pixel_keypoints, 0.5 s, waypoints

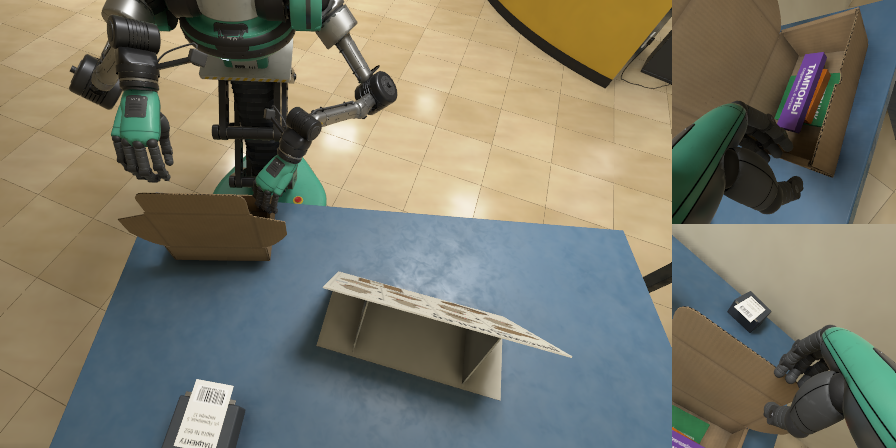R -322 -106 670, -4 66 75, 5 75 -65, 29, tips 15 23 125, 21 66 125, 4 67 125, -13 68 121, -28 70 109. L -164 -68 920, -5 52 85, 70 -59 40, 29, tips 15 -25 124, 21 -69 125, 4 -70 126, -13 -70 122, -28 -72 110. Base. Camera 1631, 4 -52 -85

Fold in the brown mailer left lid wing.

R324365490349436489342459493t500503500i500501500m500500500r500501500l500500500 L431414499442452498430466501t500500500i500500500m500500499r500499500l500500500
